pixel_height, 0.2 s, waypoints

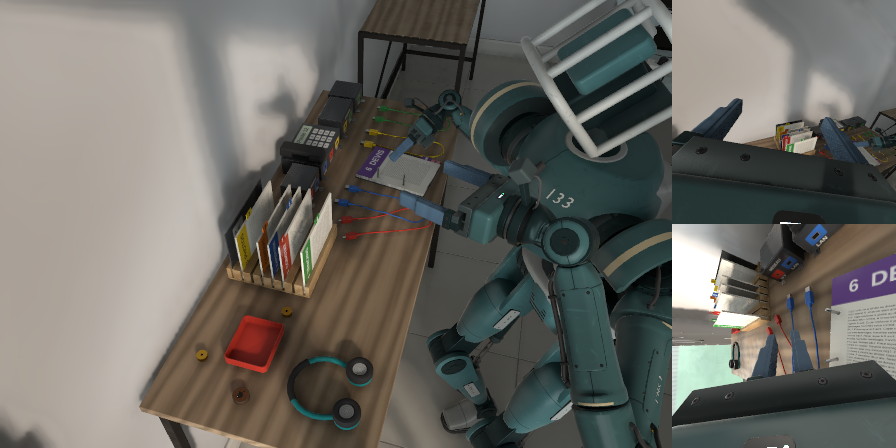R 140 993 1242, -73 53 -42, 10 70 71, 20. L 128 555 630, -77 7 63, 63 17 76, 110. Base. Camera 1112, -1 71 70, 100 2 0

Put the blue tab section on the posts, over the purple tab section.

R378156136513478508500 L430182557 B500500500
